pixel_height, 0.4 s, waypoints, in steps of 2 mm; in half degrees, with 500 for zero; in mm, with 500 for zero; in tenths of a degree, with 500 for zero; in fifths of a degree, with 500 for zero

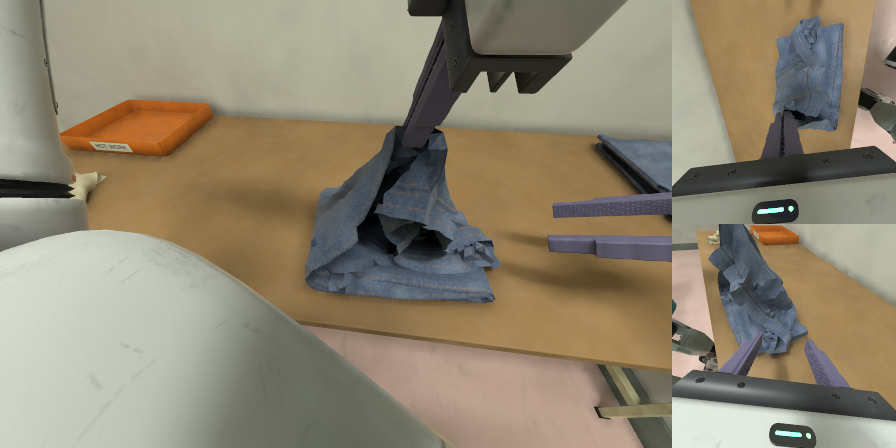R 342 253 225, -66 58 49, 62 4 79, 79. L 89 118 246, 2 88 47, -3 47 -88, 3. Base. Head 35 48. Camera 1184, 0 74 67, 100 0 0

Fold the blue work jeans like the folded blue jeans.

R555231459478513515491 L414130533500500500497 B500500500
